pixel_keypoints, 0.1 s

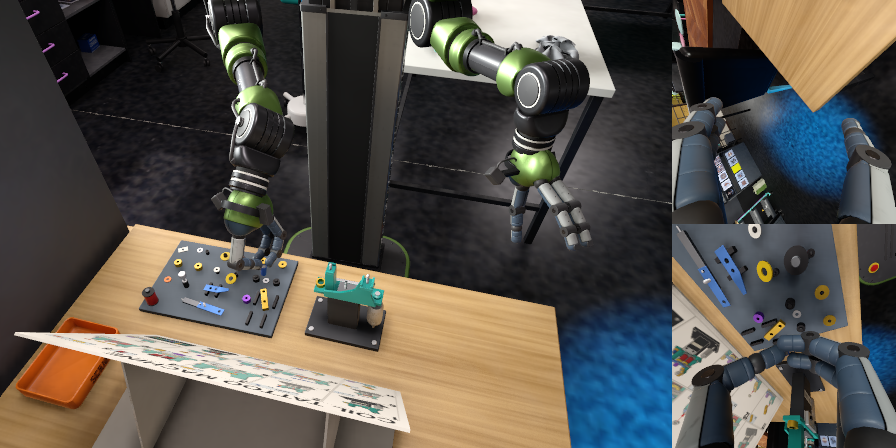R -132 75 777, 10 84 53, 54 -49 68, 0, tips 0 -7 129, 12 2 129, -12 10 132. L 338 21 713, 20 98 6, -21 -1 98, 126, tips 0 75 145, 12 -74 147, -12 -74 147. Base. Camera 1533, 1 -69 -72

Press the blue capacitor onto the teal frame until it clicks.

R432466418449564425454552429t500506496i500499499m500491495 L693409500i500500500m500500500
